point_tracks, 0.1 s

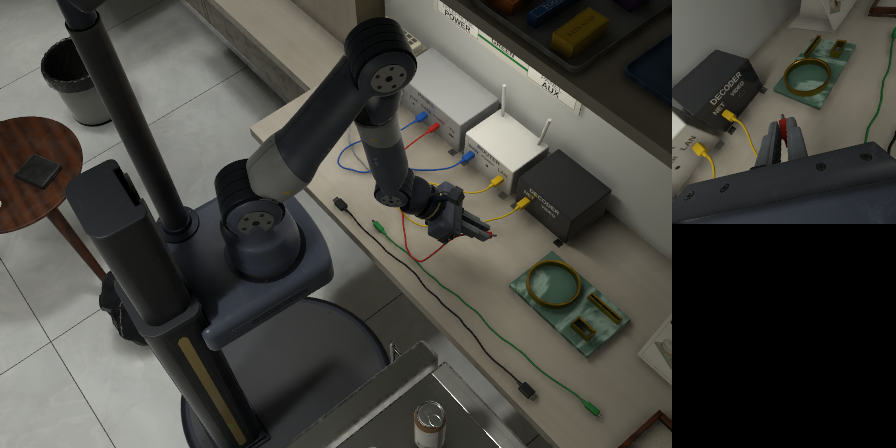R 296 15 1552, 83 40 39, -14 83 -55, 11. Camera 1418, -9 -55 -83
0: (435.2, 206.3, 1.505)
1: (481.8, 224.3, 1.560)
2: (481.2, 237.0, 1.544)

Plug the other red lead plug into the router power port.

0: (431.4, 200.8, 1.513)
1: (476.6, 214.4, 1.574)
2: (477.9, 222.5, 1.563)
